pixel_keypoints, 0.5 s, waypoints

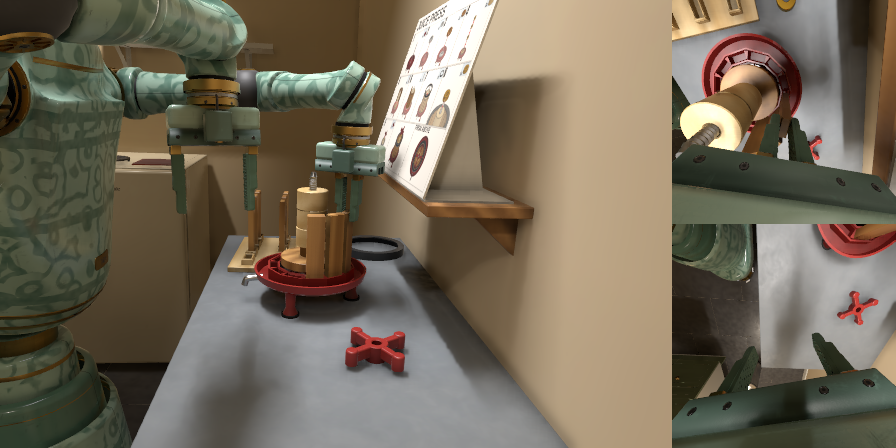R -156 -28 624, 1 99 13, 92 -6 39, 76. L 20 -18 841, -4 97 25, 93 13 -35, 13. Base. Camera 362, 4 -97 -24

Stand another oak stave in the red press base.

R377326500 L514378500524484495497478503 B500500500
